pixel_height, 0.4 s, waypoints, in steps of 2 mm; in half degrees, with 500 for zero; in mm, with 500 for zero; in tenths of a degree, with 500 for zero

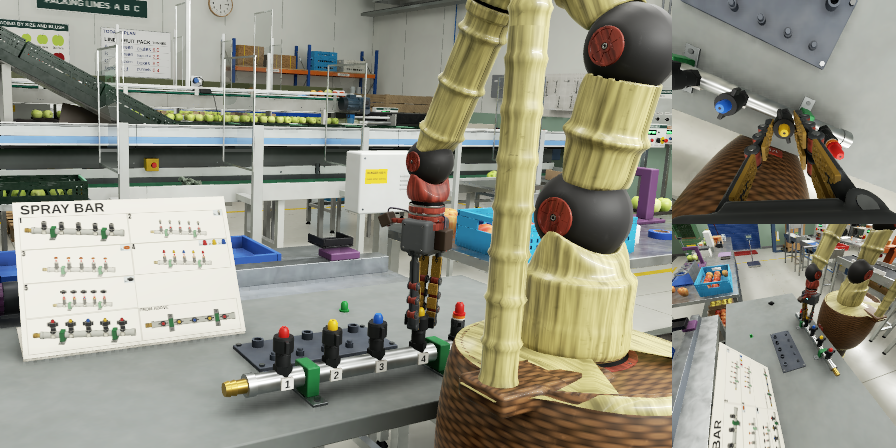R 166 378 1187, 0 100 0, 56 0 83, 32. Base. Camera 1337, 1 18 98, 100 -4 0

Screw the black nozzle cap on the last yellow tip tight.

R418315479500518500531 B500500500
